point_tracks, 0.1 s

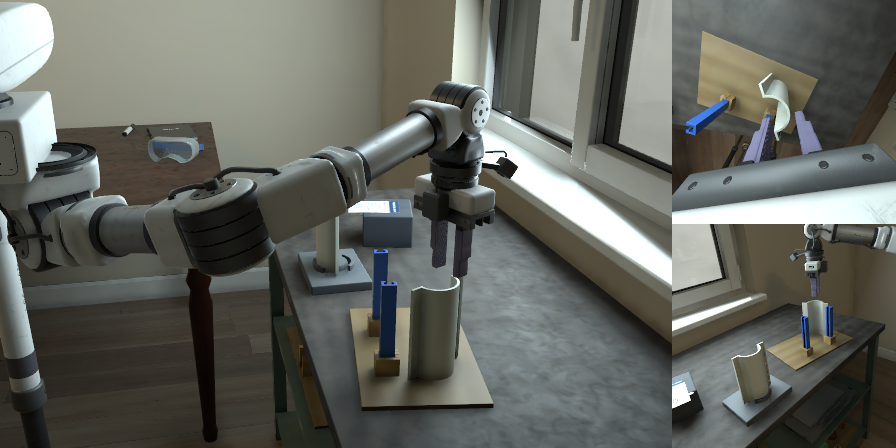R 162 56 1018, 0 93 36, 60 29 -75, 32. Base. Camera 609, 0 -93 -36
0: (453.3, 182.2, 0.975)
1: (435.9, 256.4, 1.038)
2: (461.8, 268.3, 0.999)
base: (0.000, 0.000, 0.000)

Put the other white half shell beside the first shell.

0: (455.5, 183.1, 0.971)
1: (438.1, 257.6, 1.034)
2: (464.2, 269.5, 0.995)
